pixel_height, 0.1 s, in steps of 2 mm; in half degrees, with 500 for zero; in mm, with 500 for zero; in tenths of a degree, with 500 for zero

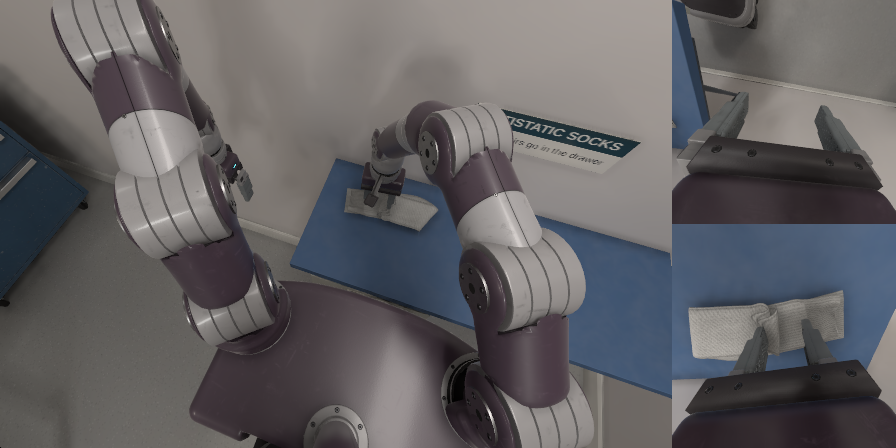R 112 731 440, 1 100 -1, -97 1 23, 48. L -259 662 433, 0 100 0, -94 0 33, 94. Base. Camera 1567, 0 89 45, 100 0 0

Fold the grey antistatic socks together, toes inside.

R367196420500494501500 L228187452 B500500500
